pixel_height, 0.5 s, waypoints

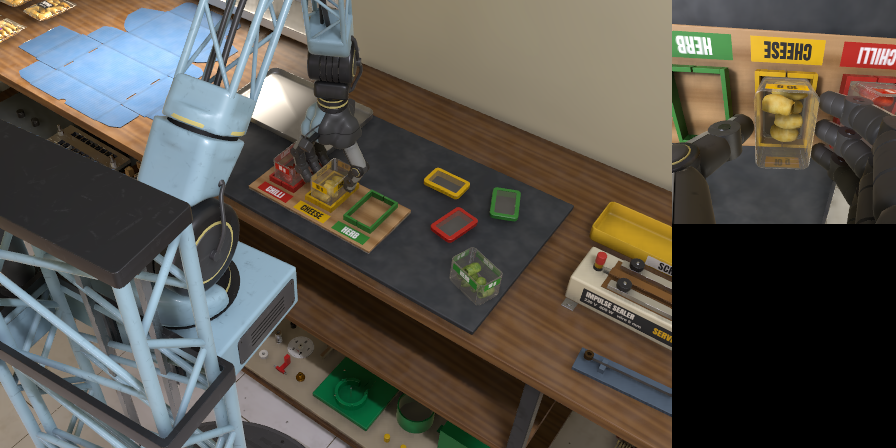R -10 1041 1203, -1 100 1, -79 -1 61, 61, tips 0 -43 176, 30 41 178, 0 41 178, -30 41 178. Base. Camera 1119, 0 70 71, 100 0 0

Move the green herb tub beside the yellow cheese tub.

R334164106500505500512t500494500i500506500m500506500r500507500 B500500500
